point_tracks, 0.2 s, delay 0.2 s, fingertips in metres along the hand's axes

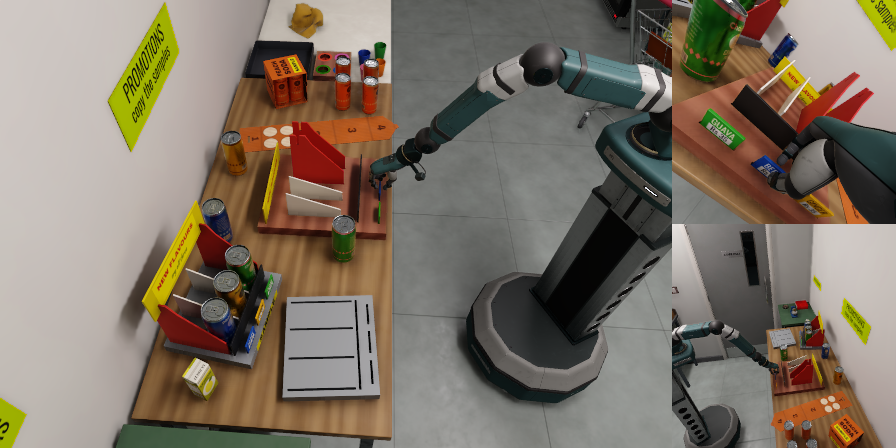R 142 -121 1554, -2 57 82, -99 -13 6, 5, tips 15 32 124, 16 61 125, 6 44 74. Base. Camera 2110, -1 -62 -78
0: (383.6, 159.5, 1.456)
1: (383.6, 185.6, 1.553)
2: (375.7, 184.6, 1.555)
3 thumb: (0.015, 0.032, 0.124)
4 index: (0.016, 0.061, 0.125)
5 middle: (0.006, 0.044, 0.074)
base: (0.000, 0.000, 0.000)

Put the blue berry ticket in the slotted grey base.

0: (383.6, 160.9, 1.461)
1: (382.8, 186.8, 1.558)
2: (376.3, 186.0, 1.559)
3 thumb: (0.015, 0.035, 0.124)
4 index: (0.016, 0.057, 0.125)
5 middle: (0.006, 0.043, 0.074)
